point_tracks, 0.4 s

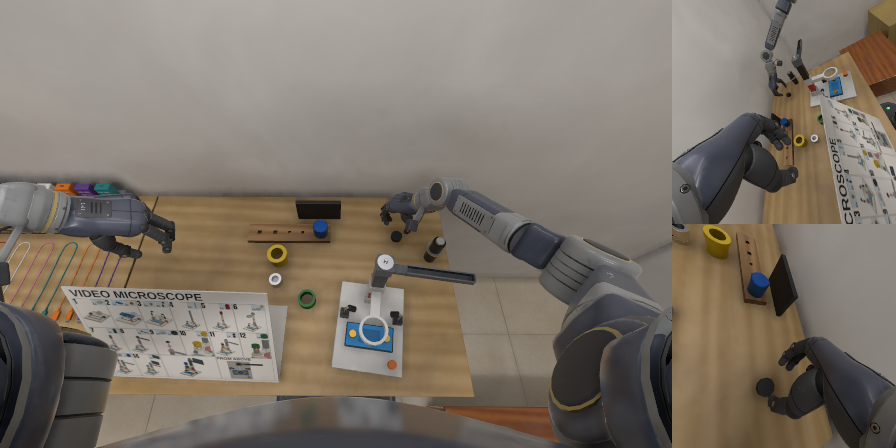R 182 3 888, 11 58 81, -75 -48 45, 48, tips 15 15 125, 24 78 125, 6 78 125, -10 40 66, -21 39 60. L -331 43 530, 0 49 87, -93 32 -18, 34, tips 15 -22 124, 24 -71 126, 6 -71 125, -10 -40 66, -21 -39 60. Base. Head 0 60. Camera 854, 0 -49 -87
0: (398.6, 198.2, 0.791)
1: (406.0, 229.7, 0.873)
2: (386.7, 218.7, 0.903)
3: (0.015, 0.015, 0.125)
4: (0.024, 0.078, 0.125)
5: (0.006, 0.078, 0.125)
6: (-0.010, 0.040, 0.066)
7: (-0.021, 0.039, 0.060)
10: (103.2, 211.9, 0.425)
11: (133.1, 252.4, 0.525)
12: (164.8, 242.3, 0.534)
13: (0.015, -0.022, 0.124)
14: (0.024, -0.071, 0.126)
15: (0.006, -0.071, 0.125)
16: (-0.010, -0.040, 0.066)
17: (-0.021, -0.039, 0.060)
base: (0.000, 0.000, 0.000)
head: (0.000, 1.052)

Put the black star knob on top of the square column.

0: (398.5, 203.2, 0.809)
1: (405.7, 233.3, 0.892)
2: (386.7, 222.4, 0.922)
4: (0.024, 0.079, 0.126)
5: (0.007, 0.078, 0.126)
6: (-0.010, 0.041, 0.066)
7: (-0.021, 0.039, 0.059)
10: (103.1, 212.1, 0.425)
11: (133.3, 252.5, 0.525)
12: (164.6, 242.5, 0.534)
13: (0.014, -0.022, 0.125)
15: (0.006, -0.072, 0.125)
head: (0.002, 1.051)
